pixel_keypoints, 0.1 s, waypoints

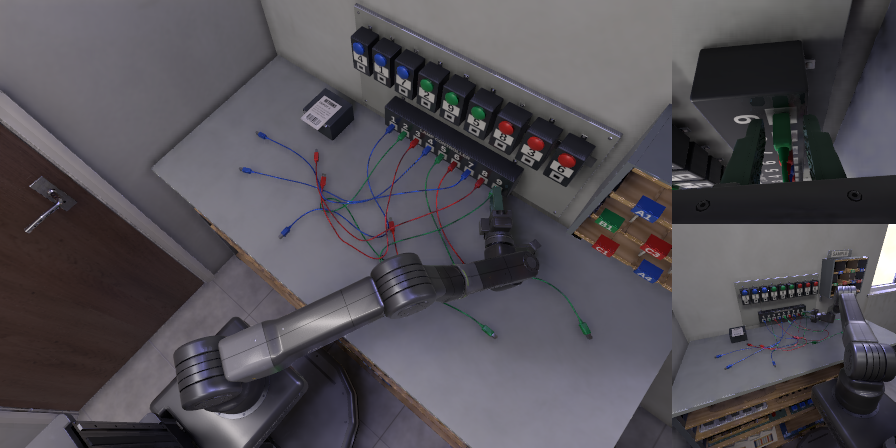R 427 -78 1163, 8 -90 42, 12 43 90, 30. Base. Camera 1145, -12 -43 -90

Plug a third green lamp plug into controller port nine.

R660518497659450498655464498 B500500500
